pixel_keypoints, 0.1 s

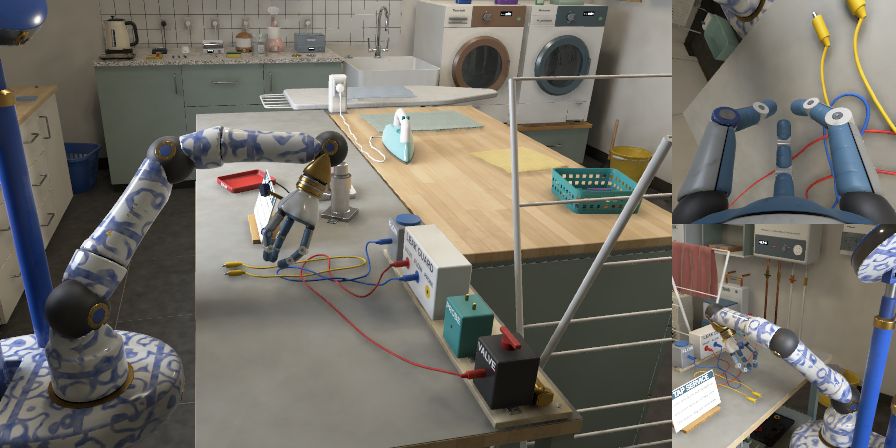R -126 69 1225, -45 89 2, 64 31 70, 19, tips 0 -18 146, 15 9 147, -15 9 147. Base. Camera 634, 2 -91 -41

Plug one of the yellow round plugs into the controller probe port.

R459475516420539525438551523t500501500i500500500m499500500 B500500500
